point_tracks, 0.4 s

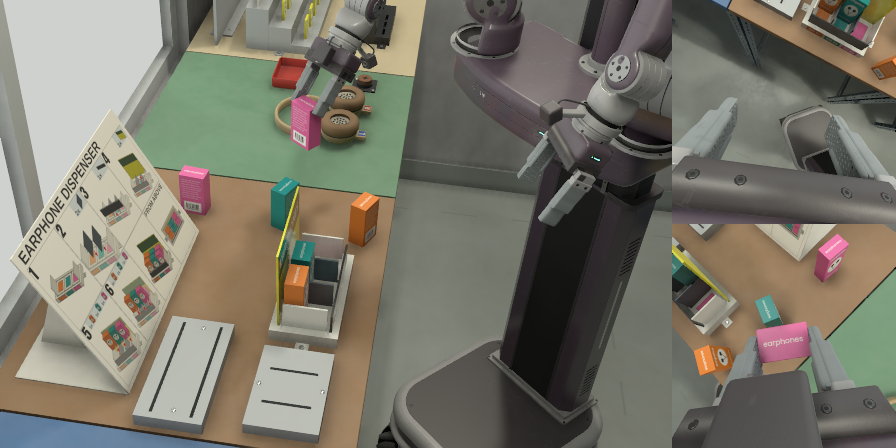R -52 -233 1739, -49 87 13, -71 -47 52, 51. L 305 -44 1341, -47 72 51, -14 -63 77, 94. Base. Camera 1958, 5 -78 -63
0: (338.2, 47.9, 1.723)
1: (320.9, 110.4, 1.720)
2: (295.7, 95.7, 1.757)
10: (587.9, 131.7, 1.280)
11: (527.1, 171.4, 1.385)
12: (550.9, 217.4, 1.298)
base: (0.000, 0.000, 0.000)

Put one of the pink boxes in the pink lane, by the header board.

0: (358.2, 76.1, 1.651)
1: (327.5, 136.7, 1.657)
2: (311.3, 118.1, 1.704)
10: (588.3, 132.0, 1.280)
11: (527.4, 171.5, 1.384)
12: (551.2, 217.6, 1.297)
